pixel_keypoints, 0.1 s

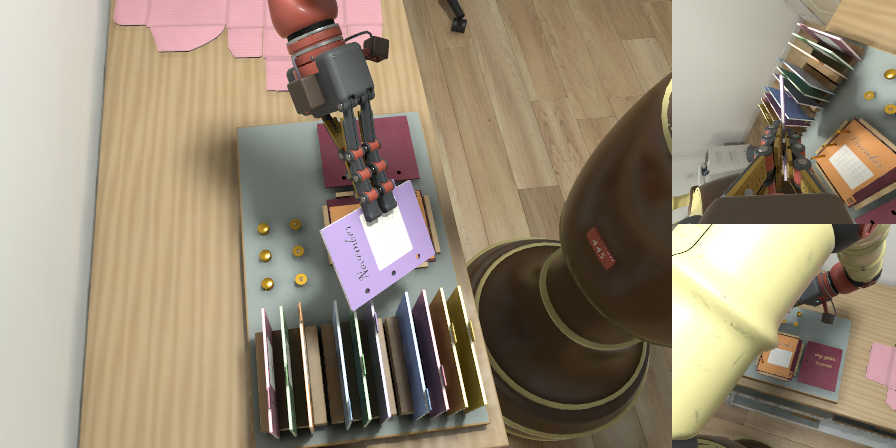R 45 -27 652, 35 91 24, -56 0 83, 3. Base. Camera 1555, 1 -42 -91

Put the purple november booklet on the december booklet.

R509310552544448533536450529 B500500500
